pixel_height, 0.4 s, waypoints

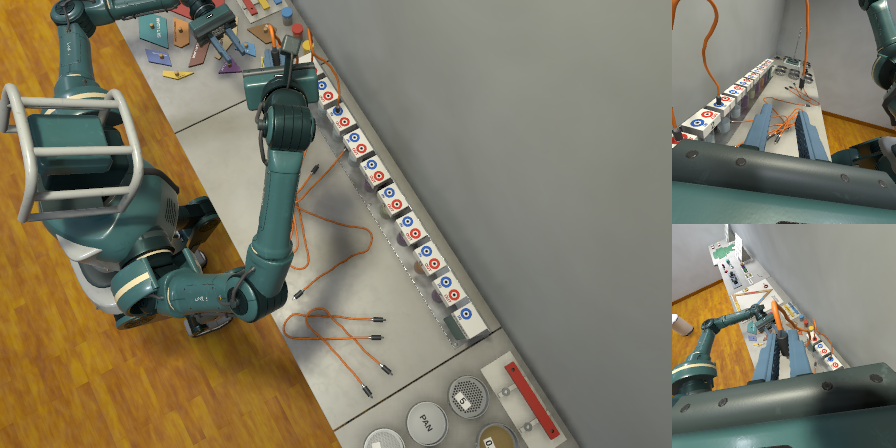R -72 750 518, -15 47 87, 99 1 17, 13. L -215 1135 789, 59 12 -80, -81 0 -59, 30. Base. Camera 1429, 4 96 29, 100 -4 0

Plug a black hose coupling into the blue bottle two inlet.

R275056679500500500488 L233053293
